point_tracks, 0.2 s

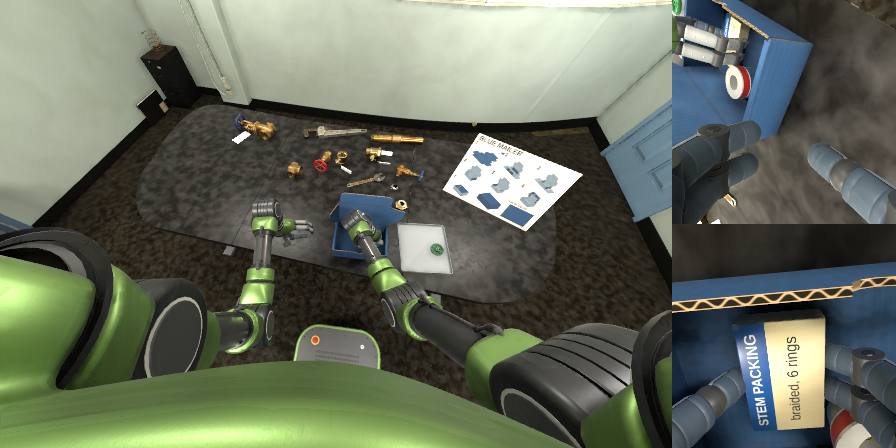R 140 94 1008, 1 42 91, -99 -10 6, 45, tips 0 -31 145, 12 31 146, -12 30 146. L -118 38 924, 70 21 68, -68 49 55, 30, tips 0 24 146, 12 -23 147, -12 -24 147. Base. Camera 1695, 0 -50 -87
0: (369.4, 233.8, 0.899)
1: (373.2, 244.8, 1.006)
2: (358.9, 243.2, 1.010)
3: (0.000, -0.031, 0.145)
4: (0.012, 0.031, 0.146)
5: (-0.012, 0.030, 0.146)
10: (281.2, 226.4, 0.842)
11: (302.7, 234.9, 0.938)
12: (310.1, 229.2, 0.910)
13: (0.000, 0.024, 0.146)
14: (0.012, -0.023, 0.147)
15: (-0.012, -0.024, 0.147)
base: (0.000, 0.000, 0.000)

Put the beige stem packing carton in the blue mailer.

0: (369.4, 234.3, 0.901)
1: (371.5, 244.9, 1.008)
2: (360.4, 243.7, 1.011)
3: (0.000, -0.021, 0.143)
4: (0.012, 0.022, 0.144)
5: (-0.012, 0.022, 0.145)
